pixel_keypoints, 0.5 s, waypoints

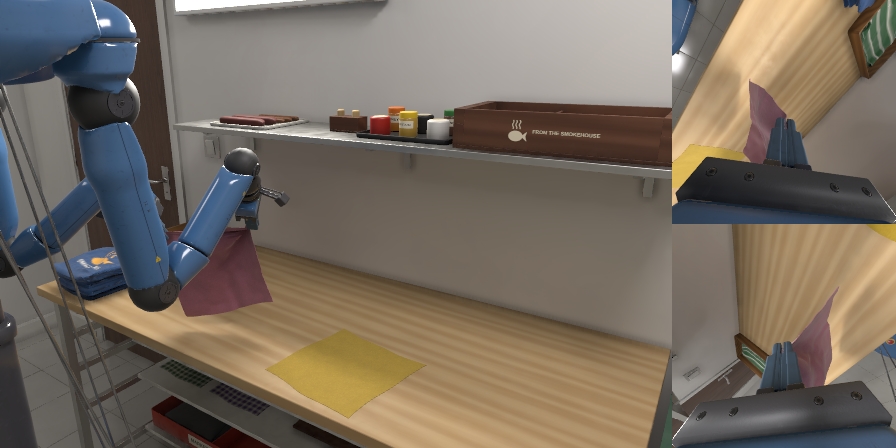R -211 -1 1378, -2 57 82, -8 81 -57, 2. L -448 29 1405, 28 63 72, 4 -76 65, 2. Base. Camera 724, -2 -95 -30

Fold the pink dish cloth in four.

R410468502414509499414515502 L301470490323510494322517498 B500500500
